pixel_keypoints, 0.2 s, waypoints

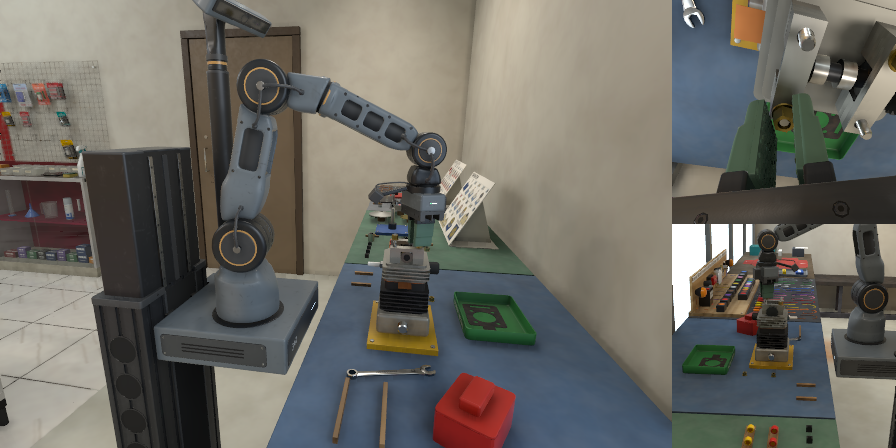R 180 32 789, -1 97 24, -24 -24 94, 15. Base. Camera 456, 1 -97 -25

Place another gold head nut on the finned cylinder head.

R586439500587526493577516507 B500500500
